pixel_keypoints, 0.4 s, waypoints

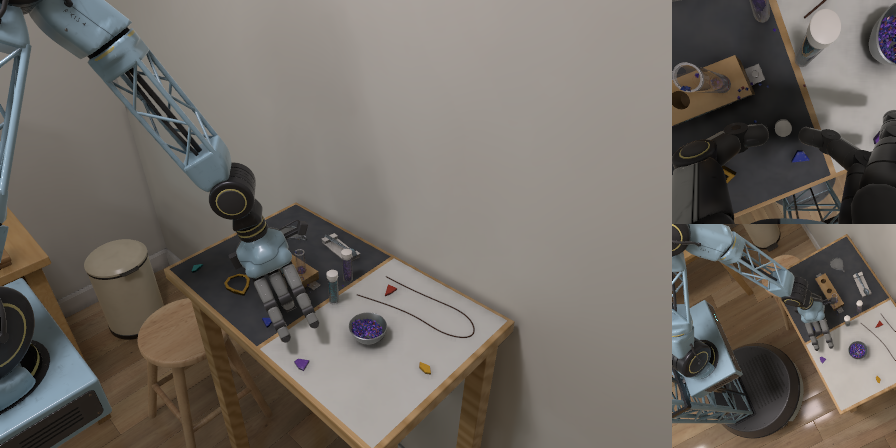R -107 154 1105, 30 78 55, 32 46 -82, 36, tips 0 -31 158, 30 125 157, 0 28 160, -30 125 157. Base. Camera 766, -5 -83 -55

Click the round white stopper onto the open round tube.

R432557510448604513456630509t500500500i500500500m500500500r500500500 B500500500
